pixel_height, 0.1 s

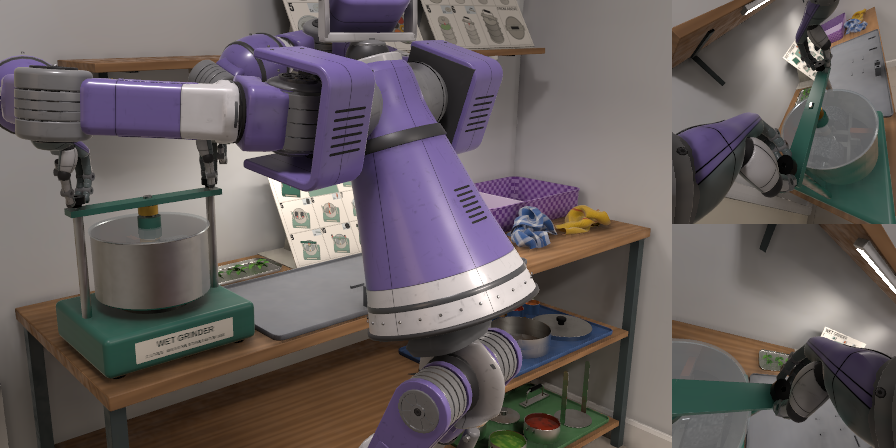R -256 297 1480, 0 100 -1, -16 0 99, 24, tips 12 26 124, 23 66 125, 6 65 124, -10 44 55. L -467 296 1311, 0 100 0, -14 0 -99, 24, tips 15 -27 124, 24 -66 126, 6 -67 125, -10 -43 56. Base. Camera 610, 0 26 97, 100 0 0

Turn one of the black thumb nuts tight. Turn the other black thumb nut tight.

R207177315501540500485t508520494i500493498m500495499r500500500 L075196315500539500485t502489497i499507498m500505498r500500500 B500500500
